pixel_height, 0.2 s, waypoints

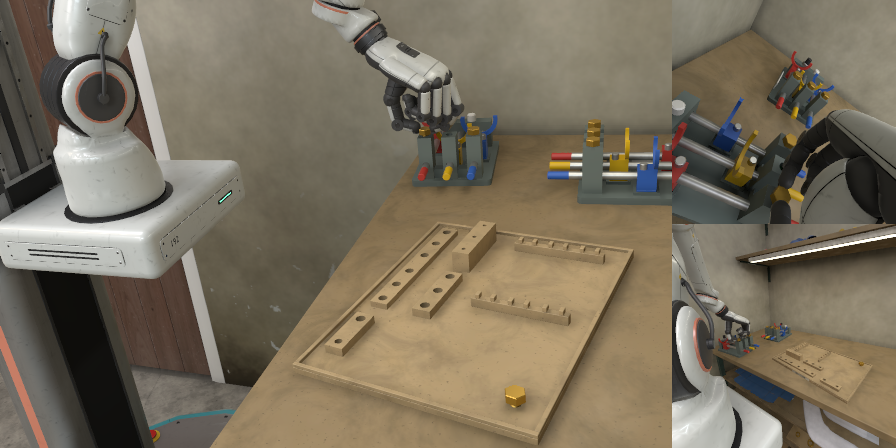R 112 444 1287, 0 100 1, 91 0 -41, 6, tips 25 45 154, 29 82 157, 9 62 101, -14 57 91, -30 56 82. Base. Camera 541, -6 42 90, 99 13 0

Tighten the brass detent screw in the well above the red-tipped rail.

R425134097499545500494t503526488i502477486m500500496r500500496l501501496 B500500500
